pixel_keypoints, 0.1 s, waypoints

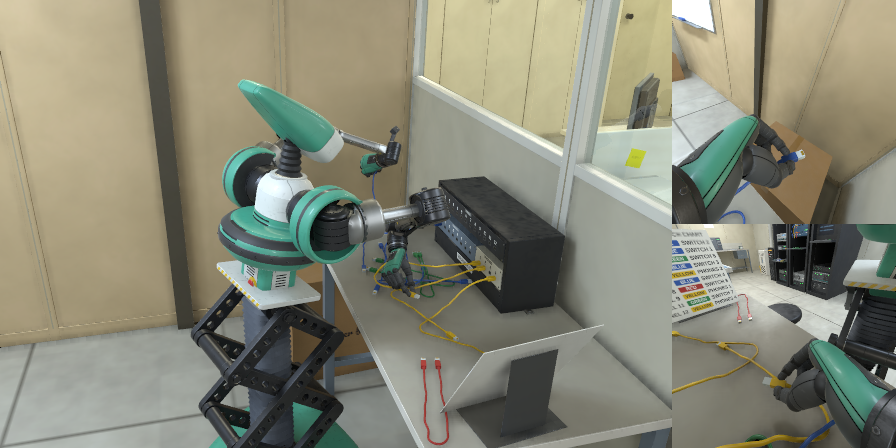R 224 205 1913, 45 89 -7, -65 27 -71, 2, tips 14 34 125, 16 56 125, 7 45 63, -10 42 56, -22 42 51. L 148 -205 2371, 25 35 90, 94 15 -31, 1, tips 16 -35 124, 16 -58 125, 7 -45 63, -10 -43 56, -22 -42 51. Base. Camera 1776, 0 -91 -41

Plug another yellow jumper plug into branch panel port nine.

R555541497575593495572595498t505526490i505477489m500500500r499501500l501499500 L532397500540418501537417499t501478491i504521490m500500500r500501500l500500500 B500500500
